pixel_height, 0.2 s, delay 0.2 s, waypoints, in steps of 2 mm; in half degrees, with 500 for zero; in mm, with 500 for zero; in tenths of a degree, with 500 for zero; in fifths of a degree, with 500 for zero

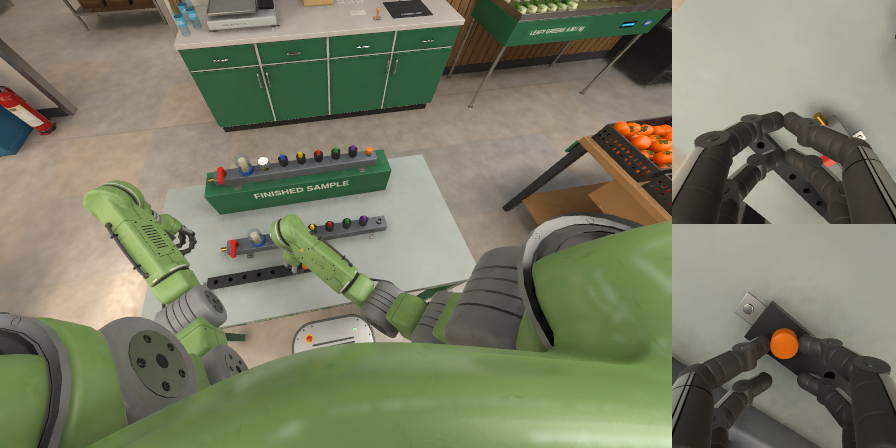R -123 781 260, 0 100 0, -62 0 -78, 22, tips 18 -18 147, 18 20 147, -18 20 147, -18 -19 147. L -480 662 274, 0 100 0, 50 0 86, 0, tips 18 6 146, 18 -7 146, -18 -5 146, -18 7 146. Base. Head -10 62. Camera 1633, 0 88 47, 100 0 0

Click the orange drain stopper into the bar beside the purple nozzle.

R301261429500499500481t500512495i500483494m500483494r500518494 L184245486t500498499i500503499m500504499r500496499 E500500
